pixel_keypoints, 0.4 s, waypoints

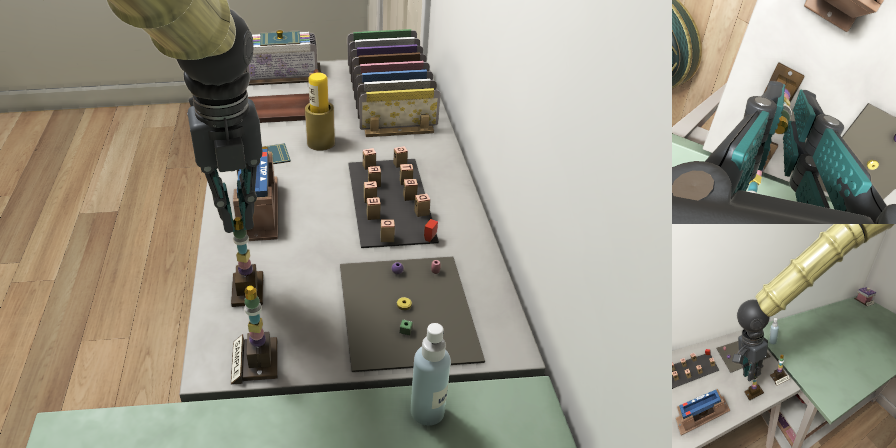R -132 -19 905, 1 77 63, 97 -17 18, 12. Base. Camera 691, -2 -78 -63

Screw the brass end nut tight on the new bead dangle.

R397362501401476509413484492 B500500500
